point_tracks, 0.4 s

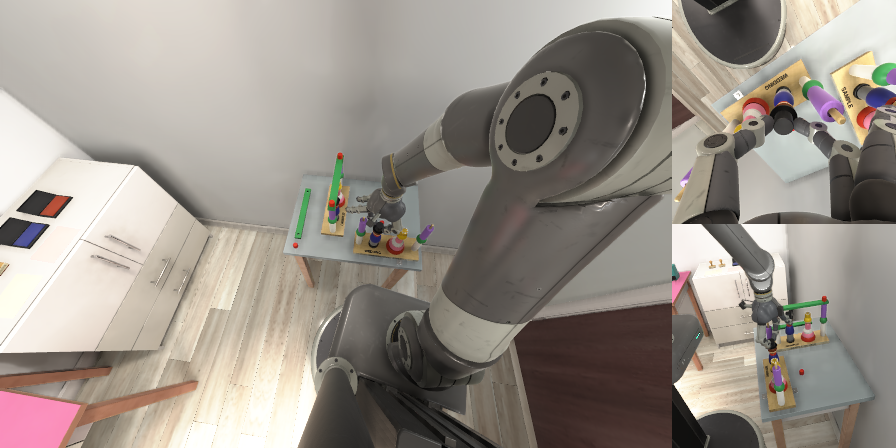R 154 2 783, 0 47 88, -74 -59 32, 24, tips 0 -25 176, 30 120 161, 0 22 177, -30 120 161. Camera 871, 0 -48 -88
0: (385.9, 204.9, 0.677)
1: (384.2, 227.5, 0.776)
2: (374.0, 219.9, 0.790)
3: (0.000, -0.025, 0.176)
4: (0.030, 0.120, 0.161)
5: (0.000, 0.022, 0.177)
6: (-0.030, 0.120, 0.161)

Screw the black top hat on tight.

0: (385.9, 204.7, 0.677)
1: (380.0, 226.8, 0.776)
2: (378.2, 220.4, 0.789)
3: (0.000, -0.011, 0.172)
4: (0.030, 0.112, 0.168)
5: (0.000, 0.004, 0.171)
6: (-0.030, 0.114, 0.166)
